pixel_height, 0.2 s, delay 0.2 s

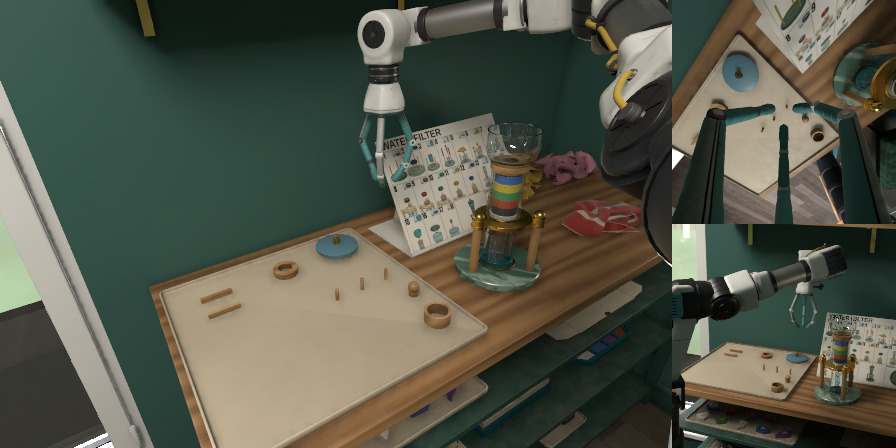R 87 344 850, 0 100 -1, 71 -1 -71, 31, tips 0 -22 199, 19 11 199, -19 11 199. Base. Camera 575, -3 47 88, 100 6 0

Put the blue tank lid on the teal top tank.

R358198168501500500501t500500500i500500500m500500500 B500500500
